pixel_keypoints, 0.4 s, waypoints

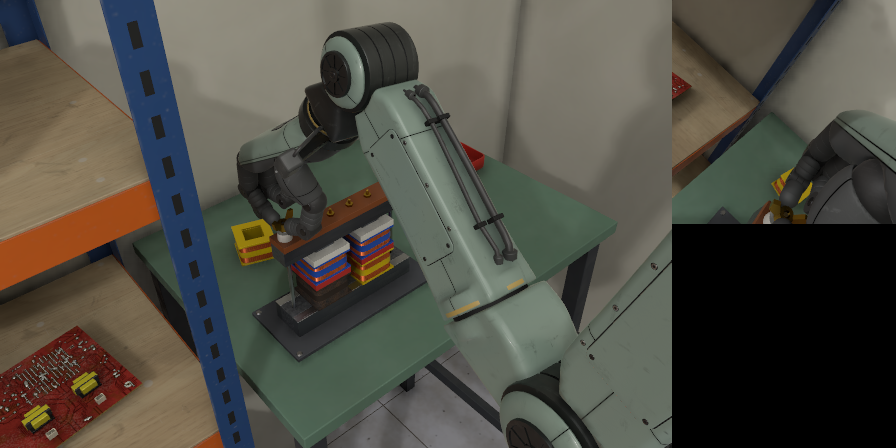R -62 4 782, 5 79 61, -73 -38 56, 4, tips 22 38 129, 25 69 131, 8 53 89, -13 48 79. Base. Camera 1440, -6 -79 -61

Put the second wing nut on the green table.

R436356487454494489442484486t501506498i501493497m500500493r500500494 B500500500
